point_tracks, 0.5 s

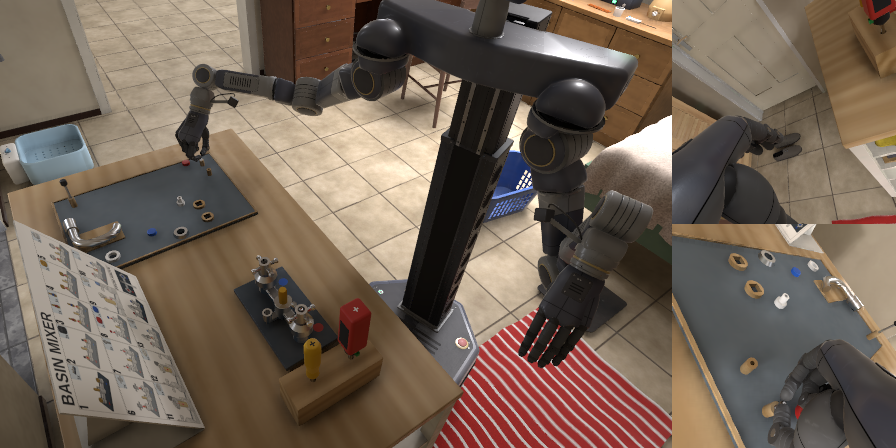R -412 -199 1357, -4 72 70, -40 63 -67, 0, tips 18 35 106, 19 55 108, 7 44 68, -10 41 61, -22 40 55. L 363 189 799, -4 72 69, 62 -52 58, 96, tips 15 12 123, 21 -106 124, 4 -106 125, -13 -107 122, -28 -104 102. Base. Camera 1693, 4 -72 -70
0: (192.0, 122.8, 1.273)
1: (201.2, 155.6, 1.364)
2: (197.3, 159.1, 1.350)
3: (0.018, 0.035, 0.106)
4: (0.019, 0.055, 0.108)
5: (0.007, 0.044, 0.068)
6: (-0.010, 0.041, 0.061)
7: (-0.022, 0.040, 0.055)
10: (565.1, 287.3, 0.716)
11: (549.4, 308.4, 0.833)
12: (526.0, 351.4, 0.766)
13: (0.015, 0.012, 0.123)
14: (0.021, -0.106, 0.124)
15: (0.004, -0.106, 0.125)
16: (-0.013, -0.107, 0.122)
17: (-0.028, -0.104, 0.102)
base: (0.000, 0.000, 0.000)

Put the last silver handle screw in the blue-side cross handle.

0: (194.4, 118.1, 1.212)
1: (203.9, 152.8, 1.302)
2: (199.8, 156.4, 1.288)
3: (0.018, 0.038, 0.105)
4: (0.019, 0.053, 0.106)
5: (0.007, 0.044, 0.069)
7: (-0.021, 0.040, 0.055)
10: (565.2, 287.3, 0.716)
11: (549.5, 308.4, 0.833)
12: (526.1, 351.3, 0.766)
